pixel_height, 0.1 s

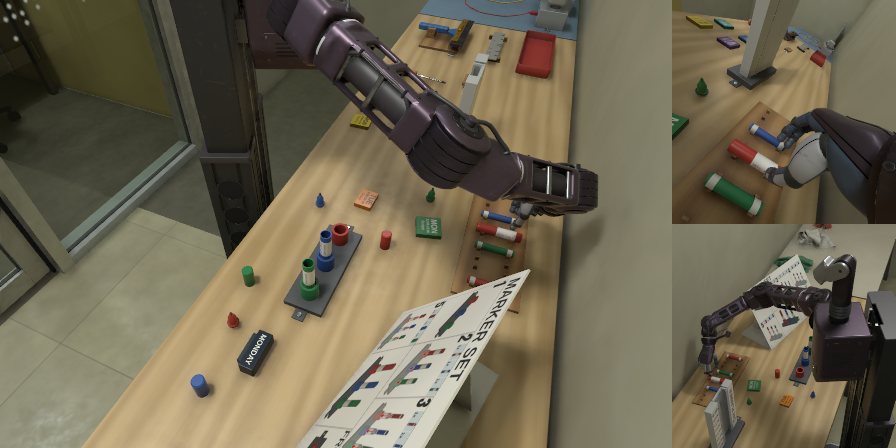R 386 618 609, -18 98 7, 37 0 93, 36, tips 13 15 104, 20 63 105, 5 63 105, -8 33 55, -18 33 50. Base. Camera 695, 1 73 69, 100 -2 0

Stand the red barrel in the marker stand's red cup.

R514217074500500500499t500502500i500500500r500500499l500500500 B500500500
